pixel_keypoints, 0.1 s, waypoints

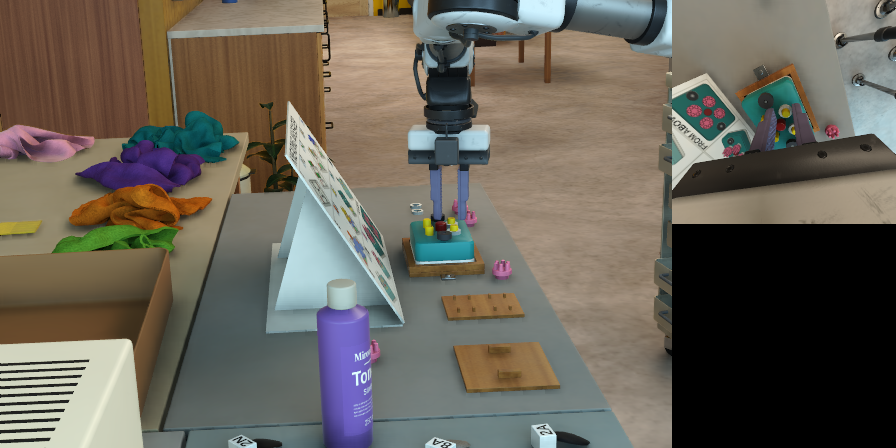R 163 -20 1529, 4 96 29, 98 2 -20, 24. Base. Camera 497, -4 -96 -29

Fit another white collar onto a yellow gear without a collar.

R600332540587450539616451539 B500501500
